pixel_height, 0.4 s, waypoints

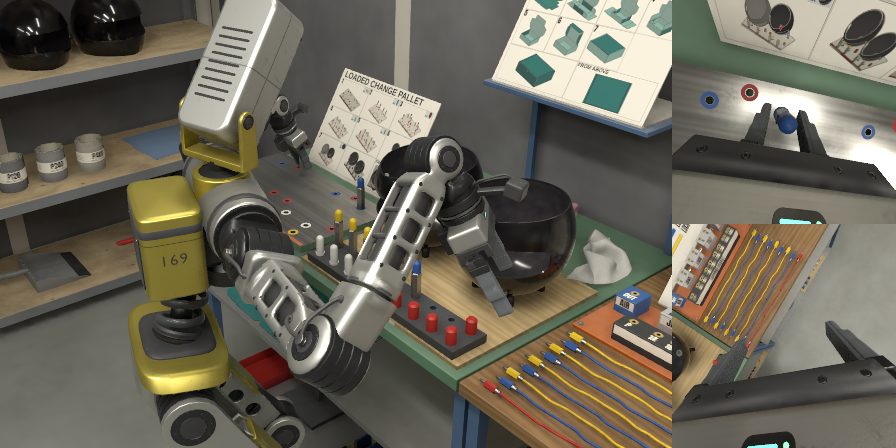R 225 589 931, 49 87 -9, -19 0 -98, 110. L -108 893 2074, 33 91 24, 59 0 -80, 36. Base. Camera 954, -1 47 88, 100 2 0

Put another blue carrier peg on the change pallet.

R502282365 L296118200502507498500 B500500500
